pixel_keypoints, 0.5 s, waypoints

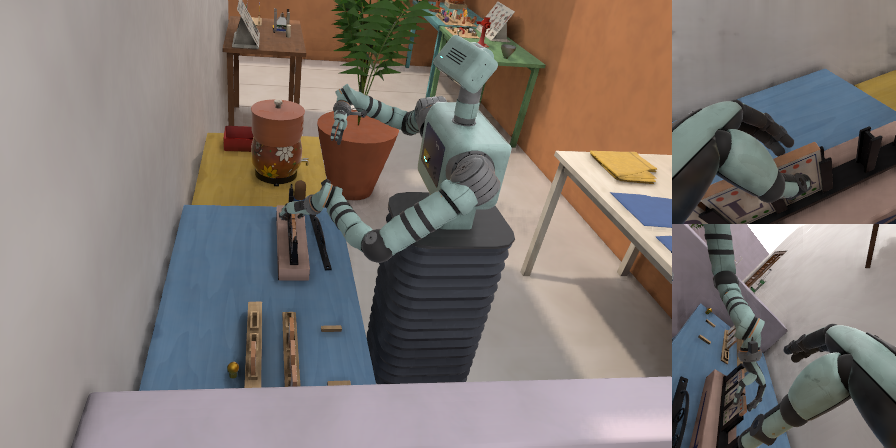R 4 -295 1873, -20 98 3, -14 0 -99, 81, tips 13 -10 103, 18 89 104, 3 90 105. L -146 -27 1798, -18 40 90, 98 2 18, 32, tips 12 -17 104, 18 -61 105, 3 -62 105. Base. Camera 1113, 9 -83 -55

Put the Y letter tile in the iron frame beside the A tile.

R507324500t500500500i500500500m500500500 L460453490466478492448477490t500500499i500500500m500500500 B500500500
